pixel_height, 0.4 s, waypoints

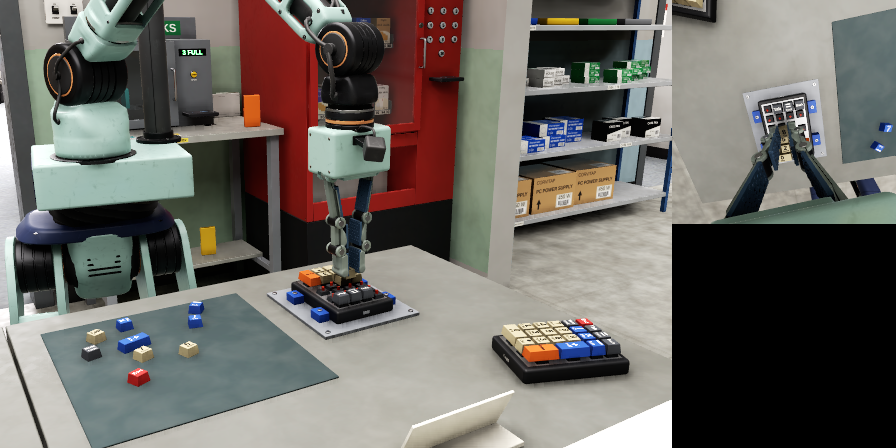R 19 314 895, 0 100 0, -81 0 -59, 15. Camera 385, 0 28 96, 100 0 0

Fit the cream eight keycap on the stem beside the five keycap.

R351258070500508500495
